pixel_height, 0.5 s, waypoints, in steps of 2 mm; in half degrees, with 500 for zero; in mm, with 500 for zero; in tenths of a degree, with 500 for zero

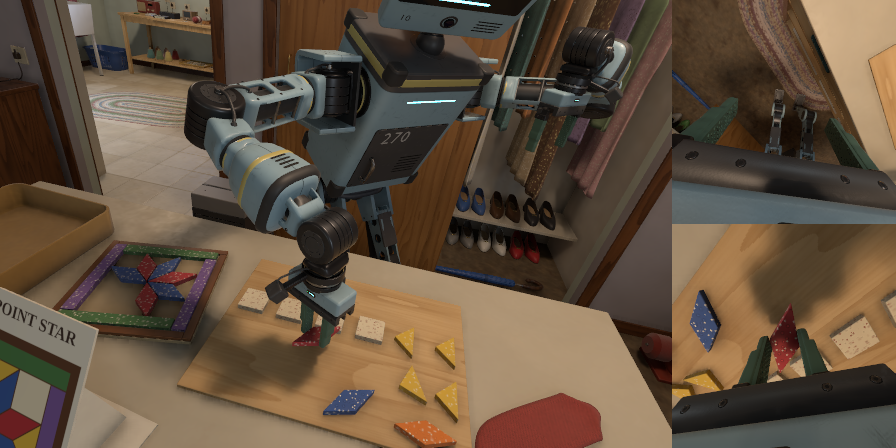R 22 518 464, 0 100 -1, -75 0 66, 34. L 526 250 848, 0 100 0, -85 0 -52, 110. Base. Camera 1362, 6 53 85, 99 -11 0

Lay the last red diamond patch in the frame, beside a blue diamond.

R238308422500503500498 L546143556
